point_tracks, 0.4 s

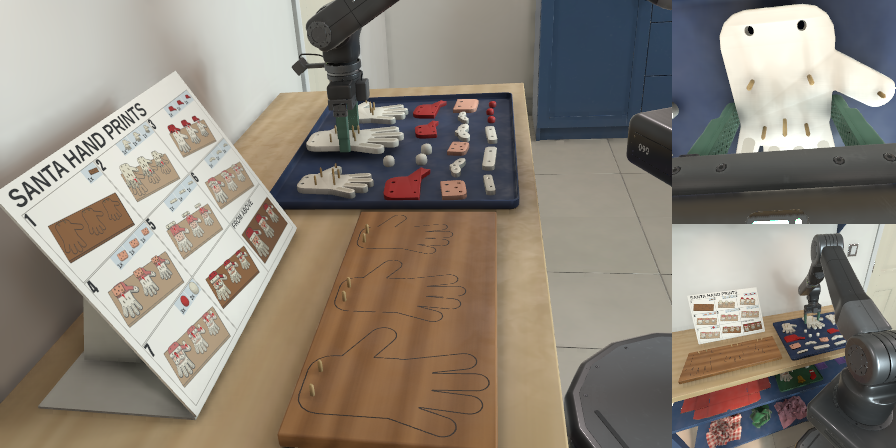R 27 -174 1352, 10 88 46, 20 -47 86, 88. Base. Camera 497, -10 -88 -46
0: (343.0, 76.5, 1.297)
1: (343.4, 145.7, 1.305)
2: (353.5, 126.4, 1.398)
base: (0.000, 0.000, 0.000)

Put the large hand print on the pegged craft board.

0: (342.8, 70.3, 1.219)
1: (343.5, 143.5, 1.229)
2: (353.8, 124.0, 1.318)
